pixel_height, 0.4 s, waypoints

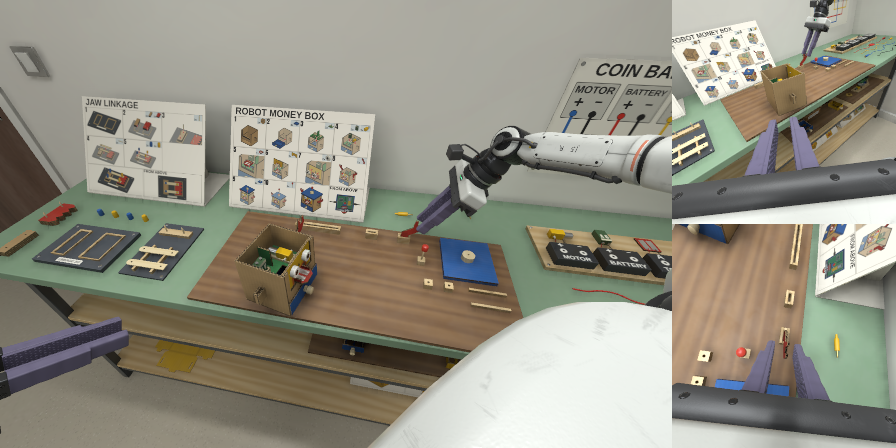R 217 475 569, -46 87 17, 20 -8 98, 30. L -322 401 229, 64 39 66, 72 0 -70, 20. Base. Head -39 40. Camera 560, 0 64 77, 100 0 0

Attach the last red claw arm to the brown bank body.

R420226069500500500500 B500500500
